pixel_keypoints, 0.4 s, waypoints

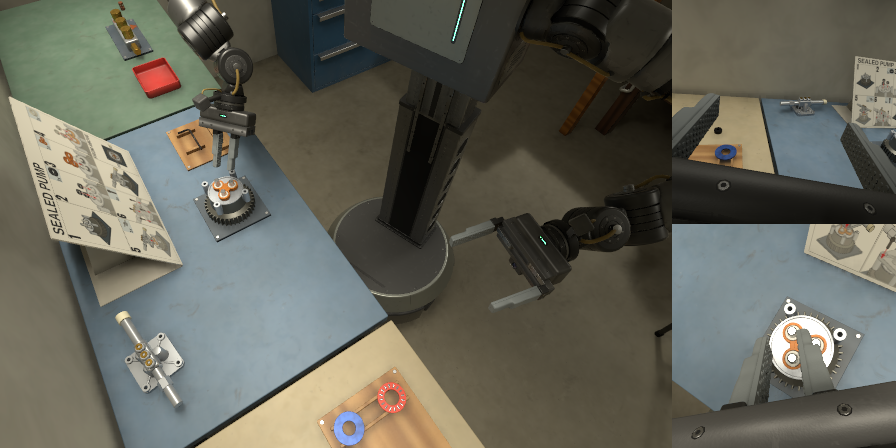R -252 -137 915, -18 92 34, -96 -25 15, 24. L 217 72 625, -94 31 -13, -33 -77 55, 110. Base. Camera 868, 1 -54 -84

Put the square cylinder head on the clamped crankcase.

R392320487396405488378399488 L707532500 B499500500
